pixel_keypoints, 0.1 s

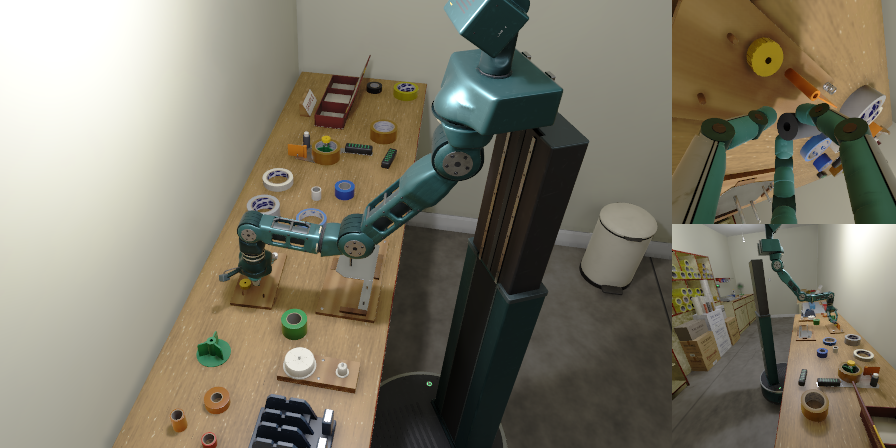R -220 125 1699, -4 21 98, 2 -98 21, 23, tips 0 -17 155, 19 11 157, -19 11 157. Base. Camera 1290, 1 -75 -66

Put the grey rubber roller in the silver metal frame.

R422538498422563496424549496t500500500i492495497m508495497 B500500500
